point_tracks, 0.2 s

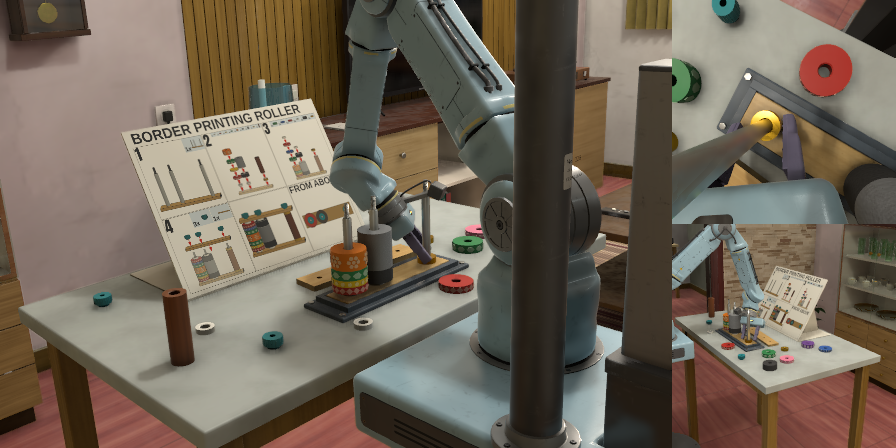R 153 54 1322, 61 77 17, -11 30 -95, 45. Base. Camera 489, -5 -95 -30
0: (381.3, 200.2, 1.302)
1: (423.0, 247.8, 1.353)
2: (422.8, 260.4, 1.291)
base: (0.000, 0.000, 0.000)

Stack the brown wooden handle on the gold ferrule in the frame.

0: (365.2, 191.9, 1.299)
1: (407.6, 240.0, 1.350)
2: (406.7, 252.3, 1.288)
